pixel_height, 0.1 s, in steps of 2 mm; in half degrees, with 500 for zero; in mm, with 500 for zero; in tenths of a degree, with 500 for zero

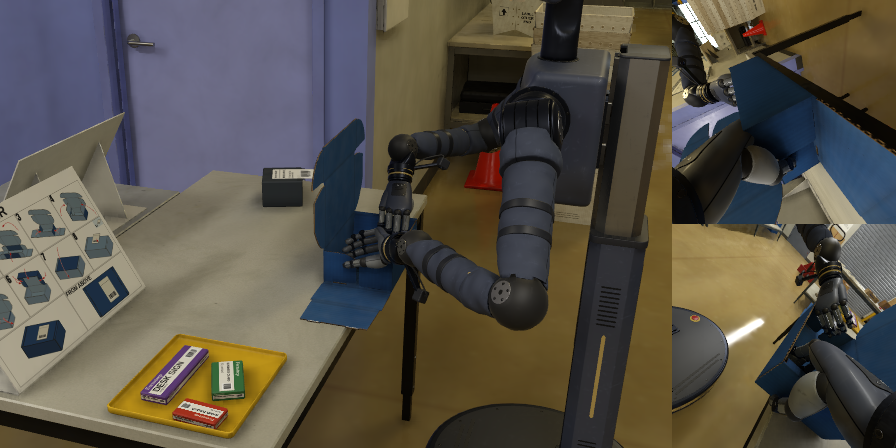R 164 784 1768, -1 100 -4, -16 -4 -99, 38, tips 15 22 124, 20 77 126, 4 74 126, -13 71 121, -28 73 109. L 34 756 1579, -88 37 30, -38 -14 -91, 0, tips 20 -41 124, 28 -54 126, 5 -51 124, -12 -47 120, -28 -50 110. Base. Camera 1572, 0 39 92, 100 -1 0

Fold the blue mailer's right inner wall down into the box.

R401237393500495500497t500504500i500500500m500500500r500495500l500495500 L347264404499500501500t499472487i492518492m500505497r500500500l500500500 B500500500
